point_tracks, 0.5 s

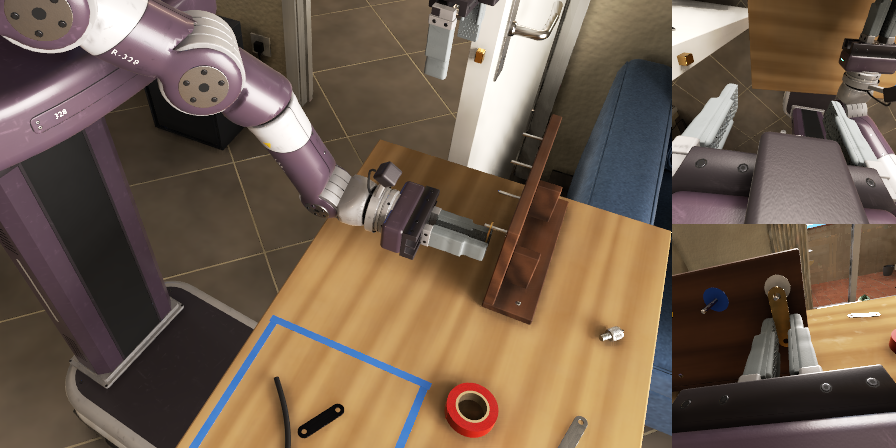R 189 25 780, 91 32 -27, -42 68 -60, 15. L 155 -232 779, -1 66 75, -53 64 -56, 94. Base. Camera 702, 1 -66 -75
0: (393.5, 212.7, 0.812)
1: (481.7, 232.4, 0.790)
2: (474.4, 251.0, 0.770)
10: (468.5, -43.6, 0.688)
11: (433.7, 68.2, 0.746)
12: (469.4, 27.6, 0.811)
base: (0.000, 0.000, 0.000)

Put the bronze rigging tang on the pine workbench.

0: (366.0, 205.8, 0.811)
1: (452.0, 228.7, 0.795)
2: (448.9, 237.8, 0.780)
10: (468.4, -43.7, 0.688)
11: (433.6, 68.2, 0.746)
12: (469.3, 27.5, 0.810)
base: (0.000, 0.000, 0.001)
